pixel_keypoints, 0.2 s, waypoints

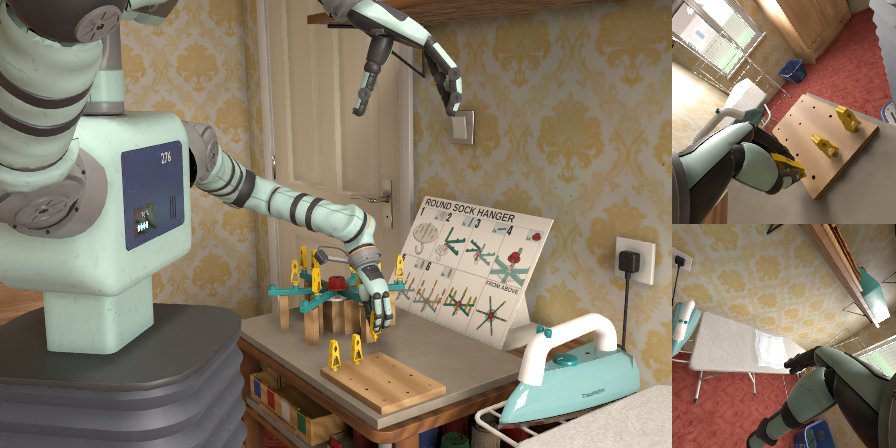R 75 -127 749, 3 98 20, 98 1 -20, 81, tips 13 -10 103, 18 89 104, 3 90 105. L 76 195 1348, 3 98 21, -48 -16 86, 7, tips 13 -31 104, 18 -50 105, 3 -50 105. Base. Camera 567, -3 -98 -20

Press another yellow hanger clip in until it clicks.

R566152500522325500614322500 L526525506526612504530615508t501484493i500510496m500506497 B500500500
